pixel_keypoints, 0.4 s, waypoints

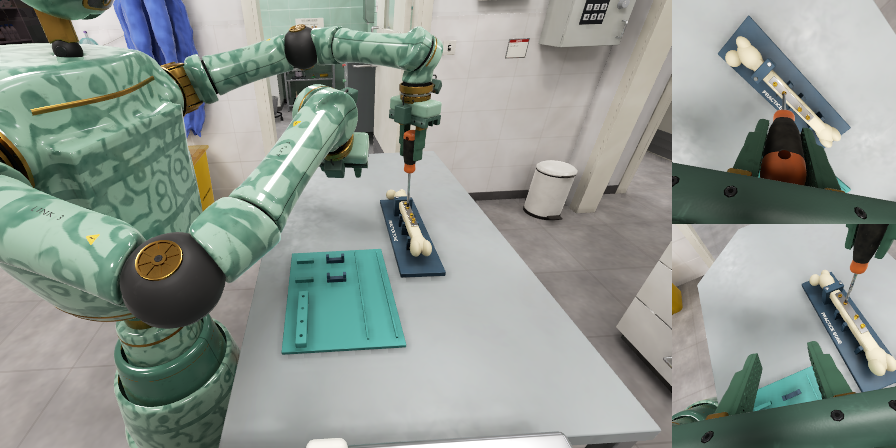R 15 -109 670, 14 21 97, 99 6 -16, 50. L 175 -167 773, 5 84 55, 56 43 -71, 33. Base. Camera 1345, -3 -84 -54

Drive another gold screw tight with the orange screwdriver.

R497380500 L578314501573395518574391490 B500500500
